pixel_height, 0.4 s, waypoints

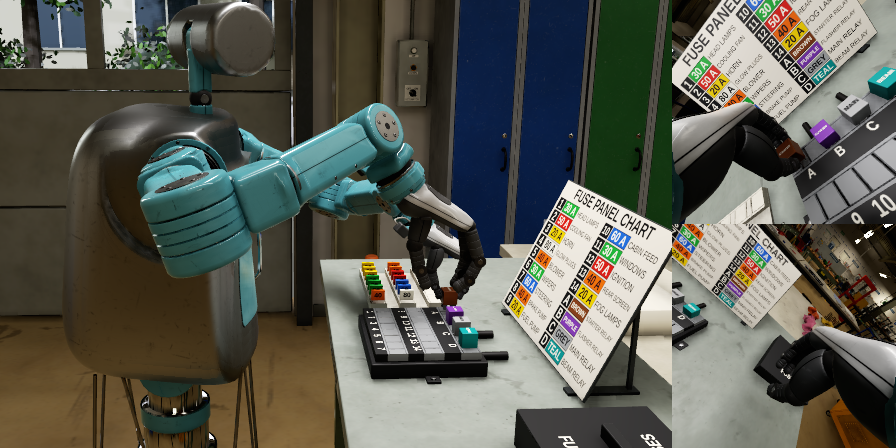R 144 314 967, 0 100 0, 100 0 7, 27, tips 15 26 124, 21 68 126, 4 68 125. L 223 474 1386, 1 100 0, -100 1 -6, 22, tips 15 -29 124, 21 -66 125, 4 -66 125. Base. Camera 559, 0 24 97, 100 -1 0

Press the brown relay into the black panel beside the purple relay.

R440279245t500500500i500500500m500500500 L448293081500500500485t502476491i500517495m500509497 B500500500
